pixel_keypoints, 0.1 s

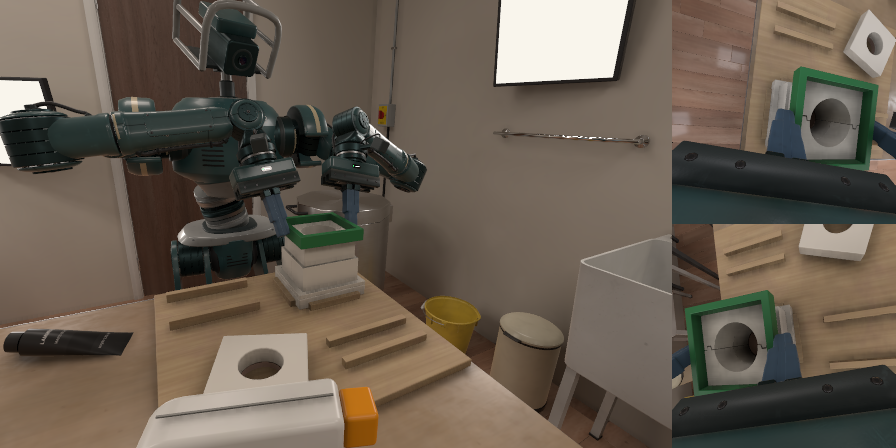R -95 10 599, 33 94 -6, -84 26 -48, 0. L 29 -5 663, -1 97 -22, -90 -10 -43, 0. Base. Camera 1230, 3 -95 -30

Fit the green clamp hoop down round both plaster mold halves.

R425419506455508511442515507 L512415501506499501515501500
